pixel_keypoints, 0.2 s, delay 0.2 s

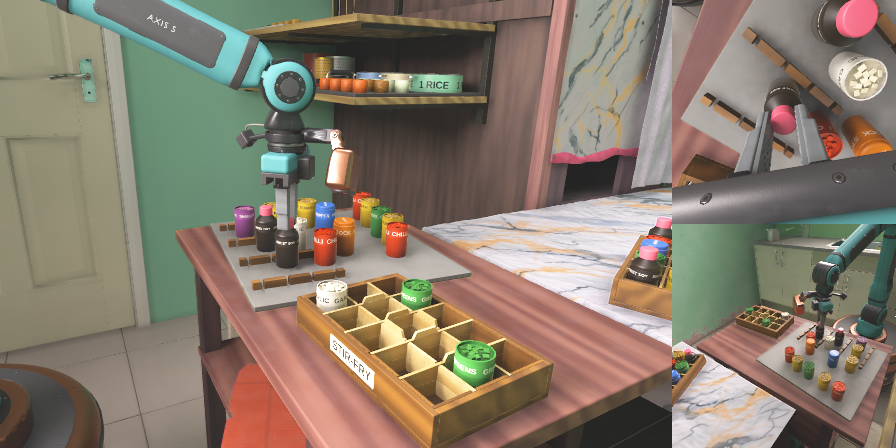R -84 -7 839, -3 95 31, 26 -30 92, 23. Camera 347, 2 -95 -31

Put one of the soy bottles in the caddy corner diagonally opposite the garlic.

R462330442459445446465437443
